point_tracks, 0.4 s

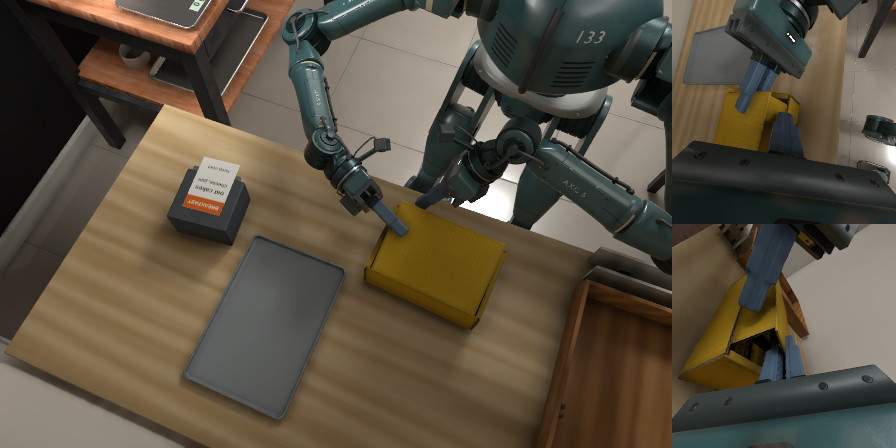R 116 10 994, 67 72 -19, -15 -12 -98, 6. L 160 -40 1009, -61 44 66, 41 -54 73, 0. Base. Camera 1014, -2 -41 -91
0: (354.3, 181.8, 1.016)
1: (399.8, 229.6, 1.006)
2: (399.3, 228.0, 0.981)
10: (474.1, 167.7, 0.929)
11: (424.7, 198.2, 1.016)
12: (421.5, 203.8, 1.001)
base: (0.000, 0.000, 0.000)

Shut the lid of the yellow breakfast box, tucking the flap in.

0: (354.3, 182.1, 1.020)
1: (399.9, 229.5, 1.009)
2: (399.4, 227.9, 0.985)
10: (499.3, 171.9, 0.870)
11: (444.6, 204.1, 0.957)
12: (441.6, 210.1, 0.942)
